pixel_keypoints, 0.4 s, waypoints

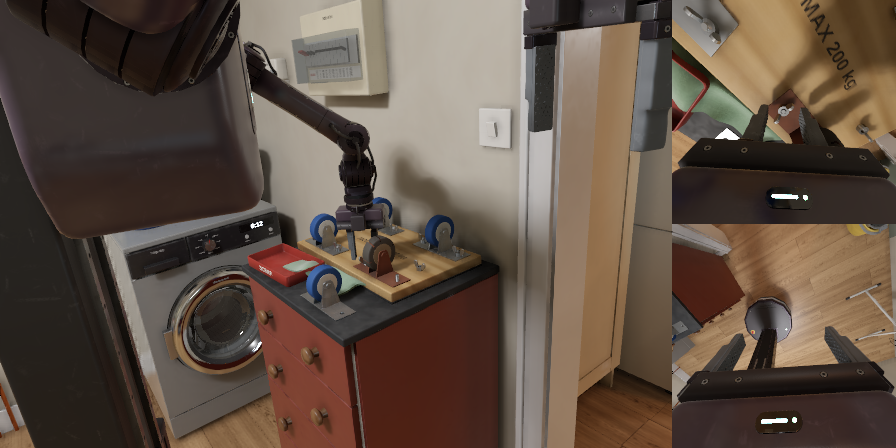R 204 -81 385, 11 94 32, 22 30 -93, 110. L 70 73 1158, 12 94 33, 97 -4 -24, 42. Base. Camera 513, -11 -94 -33

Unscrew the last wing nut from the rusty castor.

R758121501699340501815364502 L523474500532543504524544495 B500500500
